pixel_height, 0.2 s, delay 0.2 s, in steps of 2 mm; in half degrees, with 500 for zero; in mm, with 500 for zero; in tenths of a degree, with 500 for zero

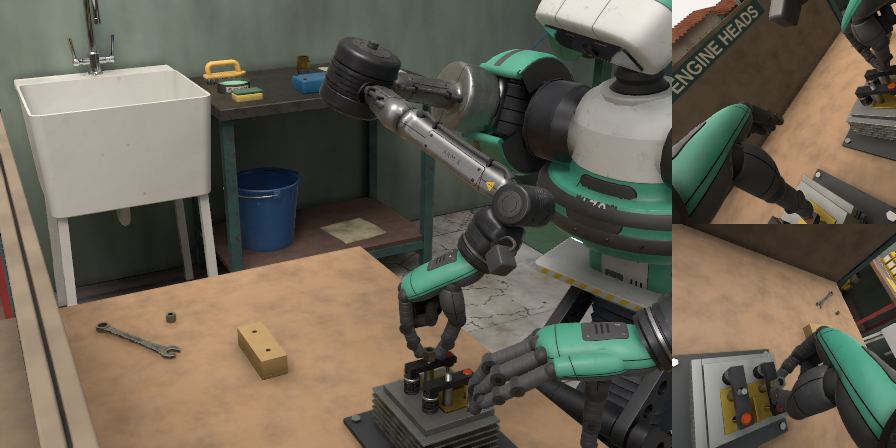R 107 528 865, 0 100 -1, -97 0 24, 4, tips 16 32 124, 16 57 125, 7 45 63, -10 42 56, -22 42 51. L 187 475 652, -35 94 5, 91 35 -22, 96, tips 15 12 123, 21 -106 124, 4 -106 125, -13 -107 122, -28 -104 102. Base. Camera 1441, -1 38 92, 100 2 0

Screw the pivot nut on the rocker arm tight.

R428347457500552500503t500498500i500502500m500500500r500500501l500499501 L534414483 B500500500
